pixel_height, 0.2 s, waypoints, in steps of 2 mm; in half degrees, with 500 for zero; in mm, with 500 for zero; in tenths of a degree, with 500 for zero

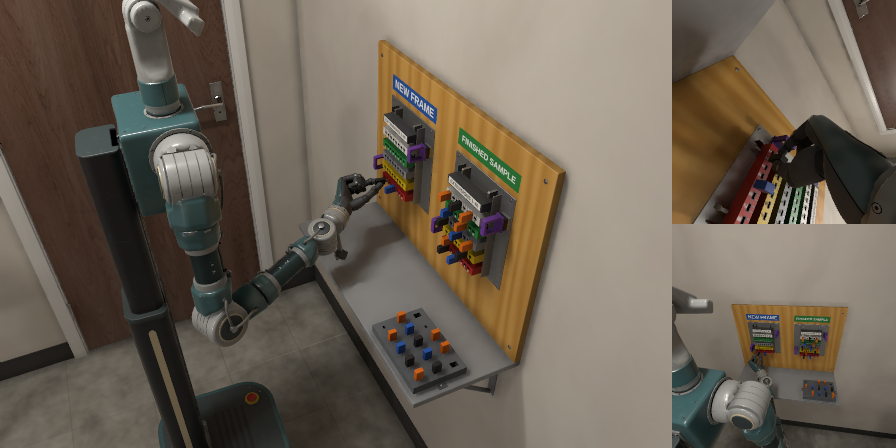R 77 890 1304, 89 -28 35, -37 1 93, 0, tips 16 37 124, 16 57 125, 6 45 63, -10 43 55, -22 42 51. Base. Camera 1974, -2 62 79, 100 3 0

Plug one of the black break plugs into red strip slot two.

R376183541500500500501t501516494i503485494m500500500r500500500l500500500 B500500500
